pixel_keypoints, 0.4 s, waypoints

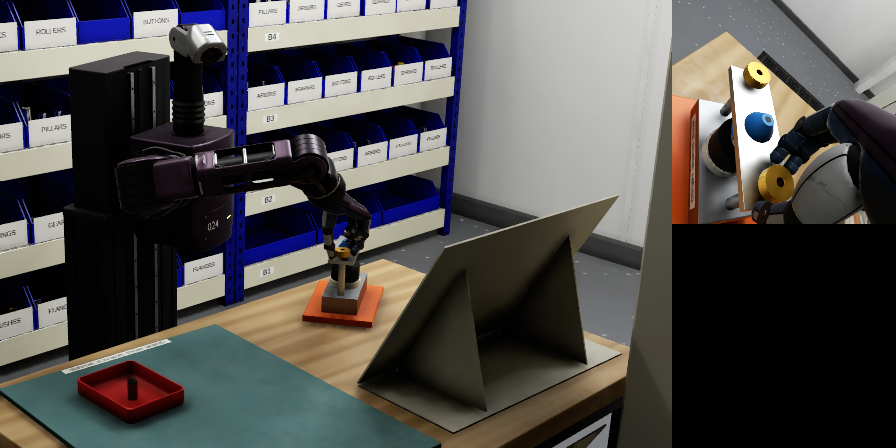R 10 44 1894, -4 95 31, 73 -18 65, 30, tips 13 18 104, 20 60 105, 5 60 105, -8 34 55, -18 33 49. Base. Camera 759, 4 -95 -31

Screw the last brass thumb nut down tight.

R509436500498543499513532500t500501500i500500500m500499500r500500501l500500500 B500500500
